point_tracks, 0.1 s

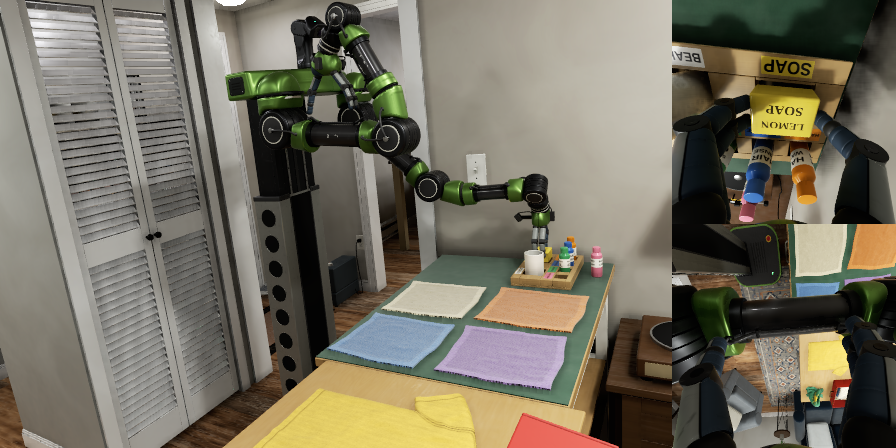R -14 -329 1456, 12 97 22, 84 2 -54, 126, tips 0 -75 146, 12 74 147, -12 74 147. L 699 87 1760, 12 97 22, 53 -25 81, 65, tips 0 41 145, 12 -42 147, -12 -42 146. Base. Camera 1437, -12 -97 -22
0: (324.7, 61.4, 1.430)
1: (308.8, 108.3, 1.496)
2: (352.2, 103.0, 1.416)
3: (0.000, -0.075, 0.146)
4: (0.012, 0.074, 0.147)
5: (-0.012, 0.074, 0.147)
10: (540.1, 214.2, 1.733)
11: (543.9, 245.1, 1.794)
12: (538.6, 252.3, 1.725)
13: (0.000, 0.041, 0.145)
14: (0.012, -0.042, 0.147)
15: (-0.012, -0.042, 0.146)
base: (0.000, 0.000, 0.000)

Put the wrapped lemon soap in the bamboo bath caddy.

0: (324.7, 61.4, 1.430)
1: (308.7, 108.3, 1.496)
2: (352.1, 103.0, 1.416)
10: (540.1, 215.8, 1.735)
11: (543.5, 247.2, 1.789)
12: (539.1, 253.2, 1.733)
13: (0.000, 0.029, 0.144)
14: (0.012, -0.032, 0.146)
15: (-0.012, -0.032, 0.146)
